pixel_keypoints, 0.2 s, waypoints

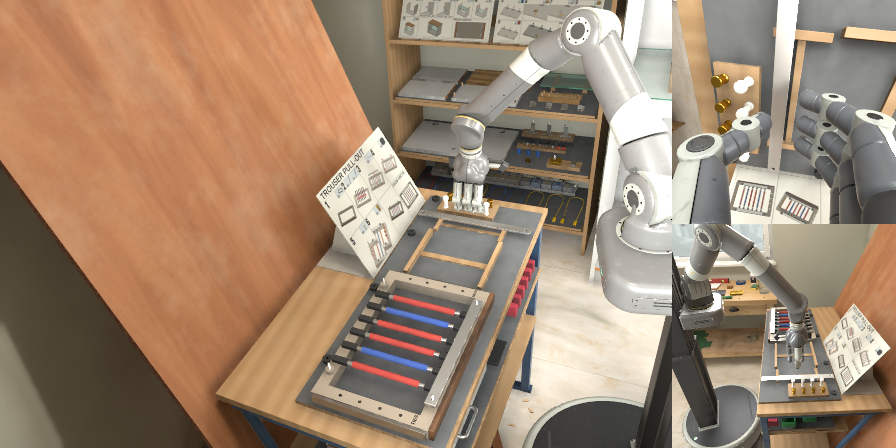R 410 -70 1892, 17 74 65, -40 65 -64, 27, tips 0 -26 176, 30 24 178, 0 24 178, -30 24 178. Base. Camera 2060, -12 -81 -58

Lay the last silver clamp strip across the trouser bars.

R634424513638460514633478512t500500500i500500500m500501500r500501500
